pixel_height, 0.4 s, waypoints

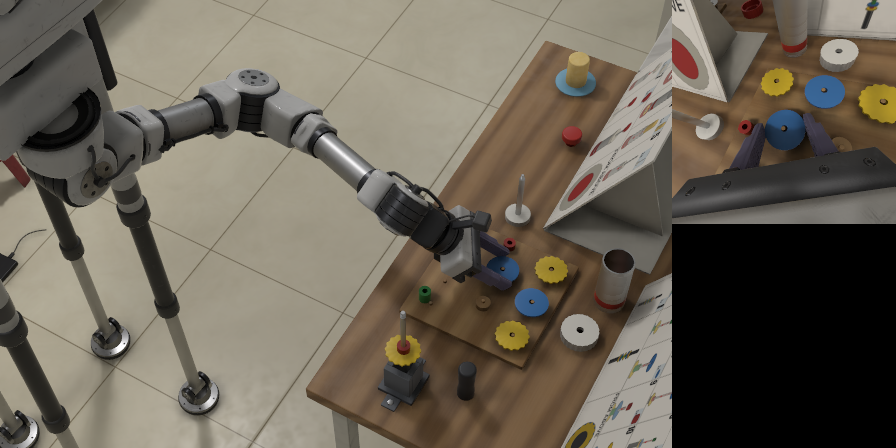R 191 1497 1056, 72 69 -2, -3 1 -100, 53. Camera 1528, -4 79 61, 100 5 0

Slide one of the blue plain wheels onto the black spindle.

R501260050500500500491
